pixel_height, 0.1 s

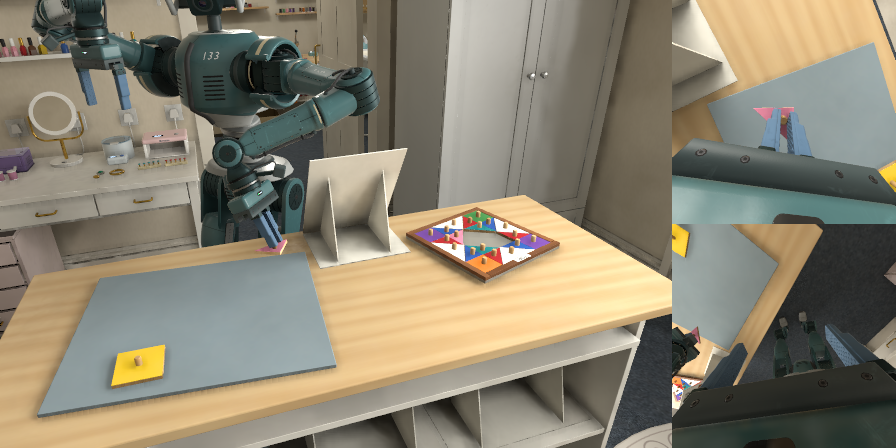R -518 208 1068, 0 100 0, -86 0 51, 110. L -153 485 906, 38 91 -15, -38 0 -93, 11. Base. Camera 613, -2 45 89, 100 4 0

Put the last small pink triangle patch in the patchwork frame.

R107101404 L299236137500486500489 B500500500
